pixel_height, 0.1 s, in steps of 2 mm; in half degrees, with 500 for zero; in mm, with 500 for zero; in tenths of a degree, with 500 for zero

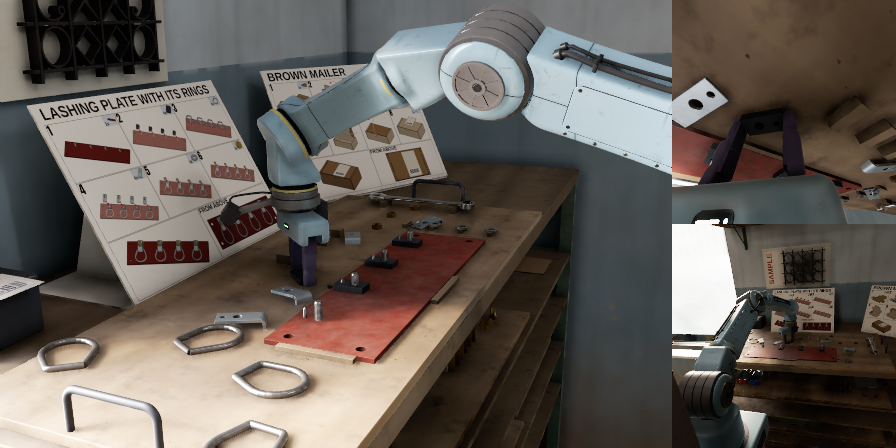R -60 342 1020, 1 100 1, -37 0 93, 42. Base. Camera 1187, 0 26 96, 100 2 0

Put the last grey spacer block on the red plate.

R297259428500500500490 B500500500
